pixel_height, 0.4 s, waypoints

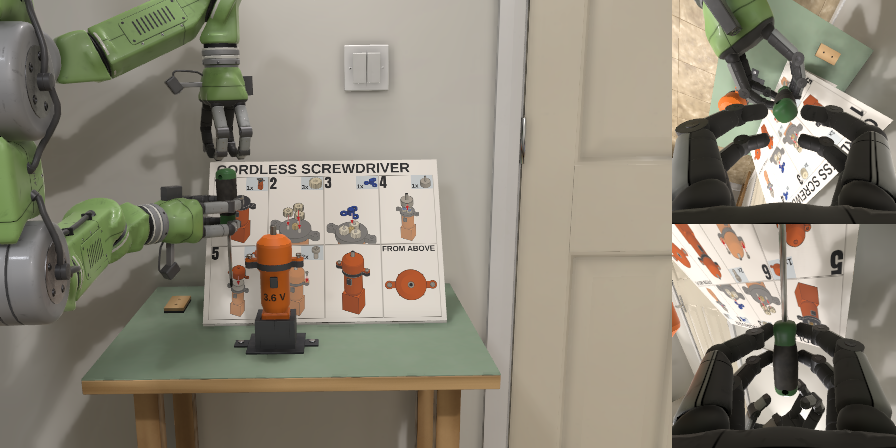R -185 220 1106, 57 6 82, -82 0 57, 20, tips 18 -17 146, 18 19 146, -18 23 147, -18 -19 146. L -182 132 1110, 1 100 0, -39 0 92, 32, tips 19 24 131, 18 -24 131, -18 -23 131, -18 24 131. Base. Camera 418, 0 21 98, 100 1 0

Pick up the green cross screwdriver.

R226211198500500500485t500516493i500475488m500473489r500525489 L226185242500500500498t500498500i500501500m500501500r500499500 B500500500
